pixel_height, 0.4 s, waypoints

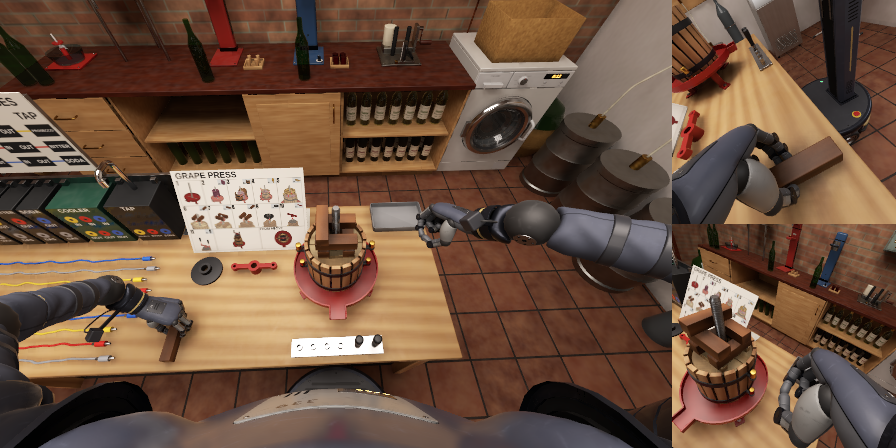R 198 509 315, -38 92 -10, -26 0 97, 0, tips 18 39 106, 20 51 107, 6 44 68, -10 41 61, -21 40 55. L -481 810 175, -8 97 -21, -100 -9 -2, 30, tips 15 -24 124, 24 -69 125, 6 -68 126, -10 -40 66, -22 -39 59. Base. Head 0 55. Camera 832, 0 82 57, 100 0 0

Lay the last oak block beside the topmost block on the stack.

R420237323500500500501t500501500i500498499m500500500r500500500l500500500 L174330022500500500481t501487497i499507498m500508497r500500497l501500498 B500500500
